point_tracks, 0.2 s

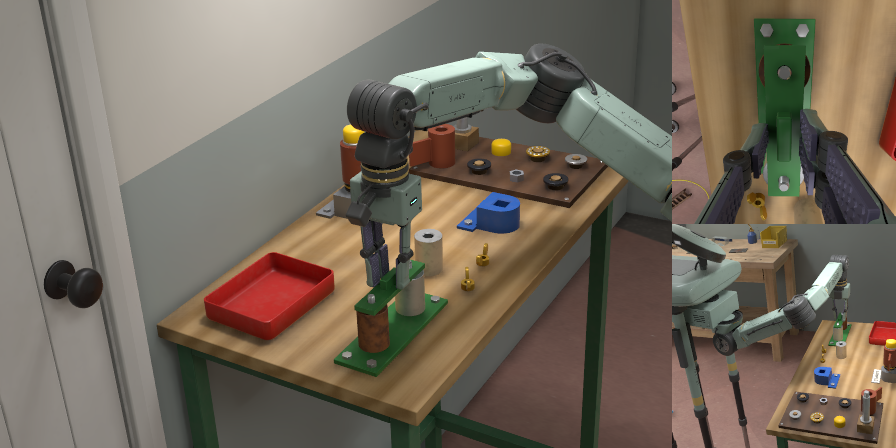R 76 67 1490, 7 88 47, -84 -21 51, 27. Base. Camera 867, -7 -88 -47
0: (385.2, 194.6, 1.434)
1: (403.6, 274.8, 1.478)
2: (374.7, 267.1, 1.502)
base: (0.000, 0.000, 0.000)

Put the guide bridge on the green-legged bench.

0: (385.2, 194.5, 1.434)
1: (395.2, 272.5, 1.485)
2: (382.9, 269.2, 1.495)
